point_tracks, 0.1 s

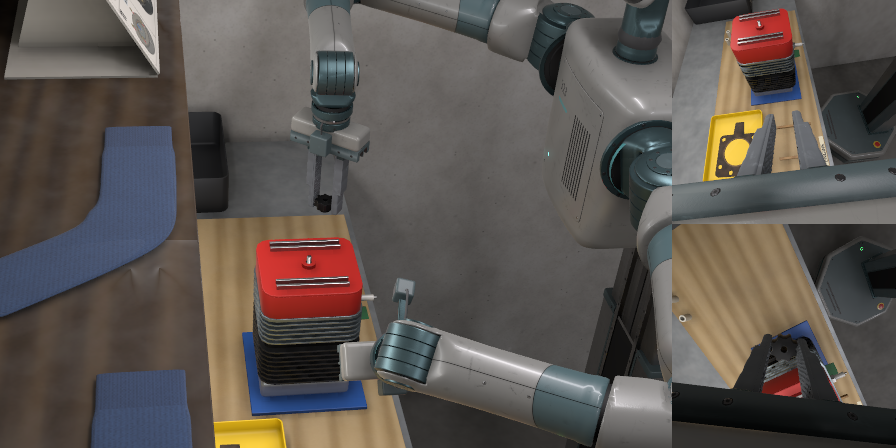R -19 -39 1981, -7 80 59, 88 32 -34, 34. L 48 197 1570, -15 16 97, 99 -4 16, 24. Base. Camera 1394, 6 -81 -58
0: (328.5, 143.7, 1.910)
1: (310.8, 196.3, 1.991)
2: (337.9, 206.0, 1.972)
10: (386.3, 359.4, 1.453)
11: (384.9, 362.3, 1.574)
12: (353.9, 364.1, 1.567)
base: (0.000, 0.000, 0.000)

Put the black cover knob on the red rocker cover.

0: (324.4, 145.7, 1.850)
1: (308.1, 202.0, 1.926)
2: (332.5, 208.3, 1.915)
10: (386.3, 359.3, 1.453)
11: (384.9, 362.2, 1.574)
12: (353.9, 364.0, 1.567)
